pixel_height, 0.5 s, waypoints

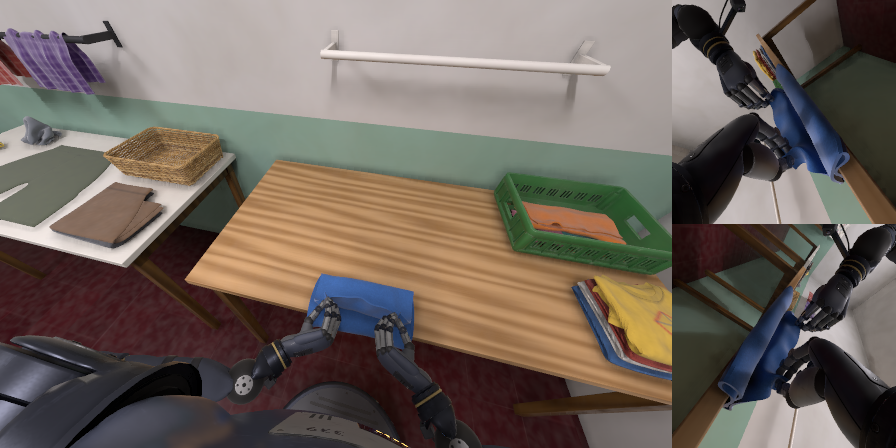R 142 558 183, 21 8 97, -98 -1 21, 3, tips 16 41 122, 21 58 124, 4 59 125, -12 55 122, -28 57 109. L -24 556 223, 27 7 96, -96 0 27, 1, tips 16 -40 124, 21 -56 126, 4 -56 126, -12 -49 122, -27 -52 110. Base. Head 14 48. Camera 616, 0 74 67, 100 0 0

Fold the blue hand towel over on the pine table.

R394329049511500497497t501507498i499495498m500498499r500500500 L324312049510500498499t500485494i499510497m501506497r500500500l500500500 B500500500 E499500
